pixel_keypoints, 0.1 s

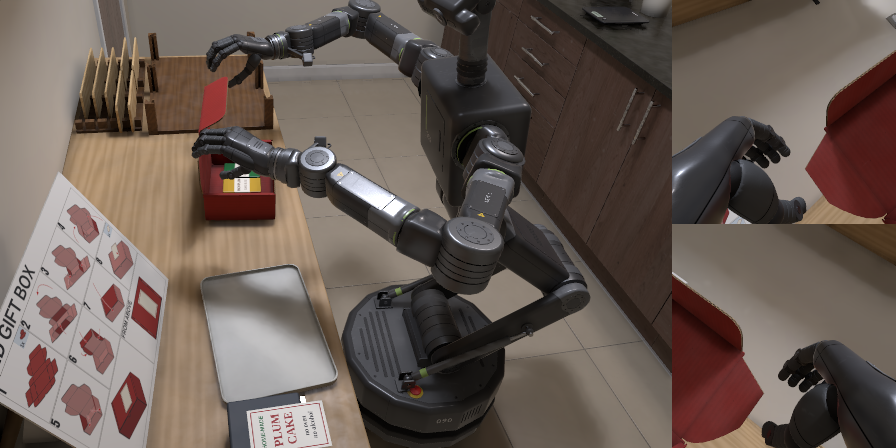R -273 -361 1425, -70 71 7, -49 -41 -77, 50, tips 15 14 124, 21 79 125, 4 80 126, -13 80 121, -28 82 109. L -234 -122 1139, -77 30 57, 55 76 35, 49, tips 15 -14 124, 21 -79 126, 4 -79 126, -13 -80 122, -27 -82 109. Base. Camera 853, 7 -77 -63

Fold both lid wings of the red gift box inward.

R406223493383292495362264491t500500500i500500500m500500499r500500500l500500500 L405366501375423502351378500t500499500i500500500m500501500r500500500l500500500 B500500500
